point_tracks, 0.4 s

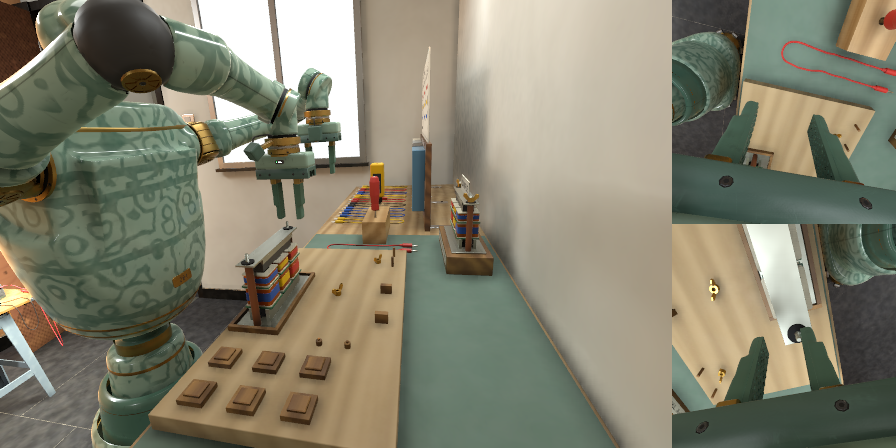R -95 -24 671, 6 96 29, -96 -2 28, 32. L -38 -149 880, 7 96 28, 97 -1 -23, 48. Base. Camera 348, -7 -95 -29
0: (283.2, 152.8, 0.636)
1: (301.1, 211.7, 0.664)
2: (278.2, 211.4, 0.678)
10: (317.1, 122.6, 0.847)
11: (333.1, 167.9, 0.873)
12: (309.1, 169.1, 0.888)
base: (0.000, 0.000, 0.000)

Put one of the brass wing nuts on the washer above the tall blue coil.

0: (317.5, 172.1, 0.591)
1: (333.8, 235.4, 0.613)
2: (311.7, 232.3, 0.640)
10: (317.5, 122.8, 0.847)
11: (333.4, 168.1, 0.872)
12: (309.3, 169.2, 0.888)
